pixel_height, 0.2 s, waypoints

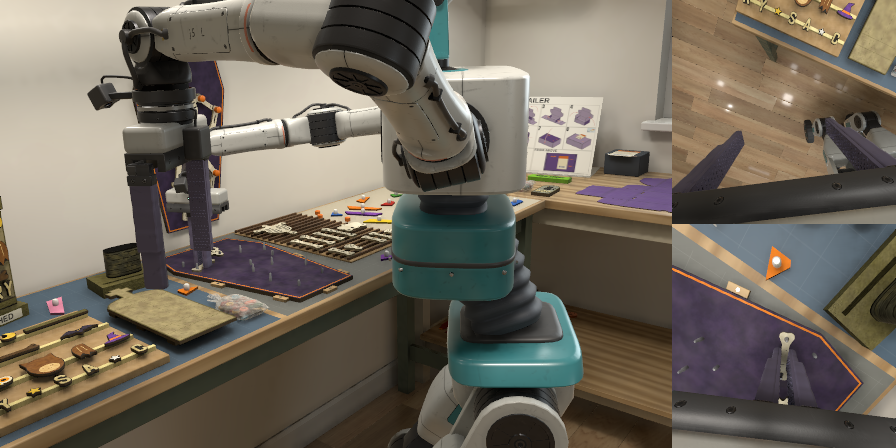R -316 457 1376, 0 100 0, -96 0 28, 10. L -196 241 743, 0 100 0, 18 0 98, 128. Base. Camera 478, -1 27 96, 100 4 0

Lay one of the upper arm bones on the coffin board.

R202260022500500500508 L180256238 B500500500
